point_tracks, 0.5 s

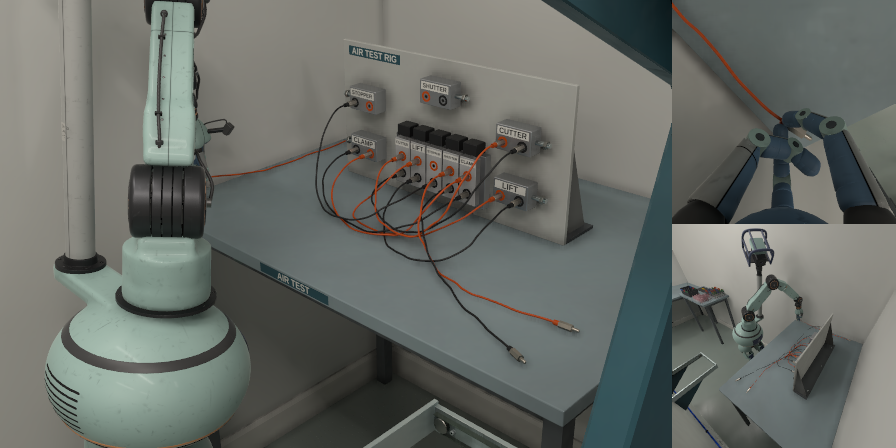R -317 -105 1930, 10 84 54, -42 52 -74, 14, tips 0 27 100, 8 2 143, -9 1 143. Base. Camera 778, -4 -90 -43
0: (186.9, 130.7, 1.866)
1: (200.8, 174.0, 1.943)
2: (192.9, 181.1, 1.918)
3: (0.000, 0.027, 0.100)
4: (0.008, 0.002, 0.143)
5: (-0.009, 0.001, 0.143)
base: (0.000, 0.000, 0.000)

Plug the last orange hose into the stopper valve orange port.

0: (171.6, 108.5, 1.814)
1: (182.5, 157.1, 1.881)
2: (176.9, 160.7, 1.866)
3: (0.000, 0.028, 0.100)
4: (-0.005, 0.000, 0.135)
5: (0.004, 0.000, 0.135)
